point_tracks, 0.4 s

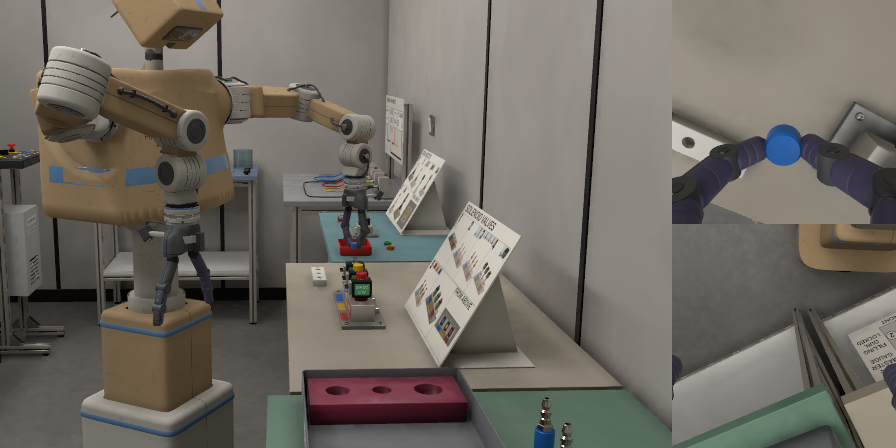R -263 143 1427, -1 98 18, 43 -16 89, 126, tips 0 -74 146, 0 74 147. L 50 51 2187, 0 98 19, 56 16 -82, 17, tips 0 17 145, 0 -17 146. Base. Camera 1426, 1 -98 -19
0: (181.8, 237.5, 1.406)
1: (157.7, 316.3, 1.362)
2: (207.5, 295.2, 1.492)
3: (0.000, -0.074, 0.146)
4: (0.000, 0.074, 0.147)
10: (354.0, 197.6, 2.164)
11: (357.8, 243.3, 2.172)
12: (349.8, 240.9, 2.202)
13: (0.000, 0.017, 0.145)
14: (0.000, -0.017, 0.146)
base: (0.000, 0.000, 0.000)

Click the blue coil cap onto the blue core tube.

0: (181.7, 237.5, 1.406)
1: (157.7, 316.2, 1.362)
2: (207.5, 295.1, 1.492)
10: (354.6, 190.6, 2.062)
11: (356.5, 238.1, 2.075)
12: (351.4, 236.6, 2.094)
13: (0.000, 0.003, 0.140)
14: (0.000, 0.004, 0.137)
